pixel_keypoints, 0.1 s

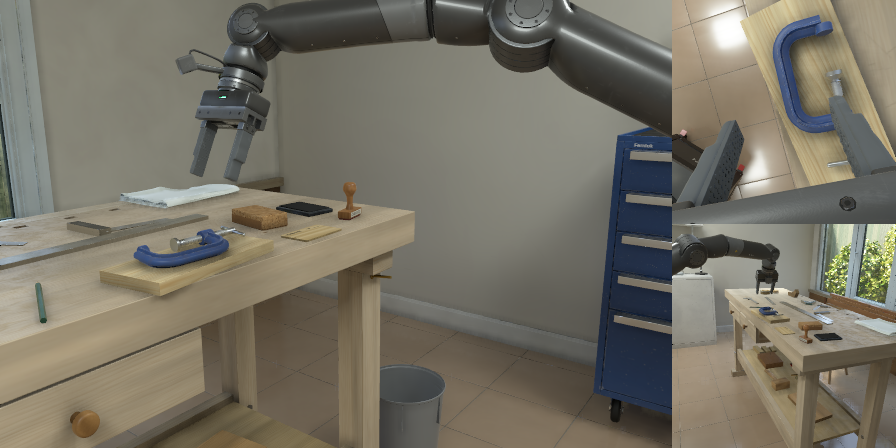R -183 -81 914, -26 96 -11, -77 -14 63, 70. Camera 1126, -1 -97 -22

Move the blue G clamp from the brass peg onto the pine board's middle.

R401309499
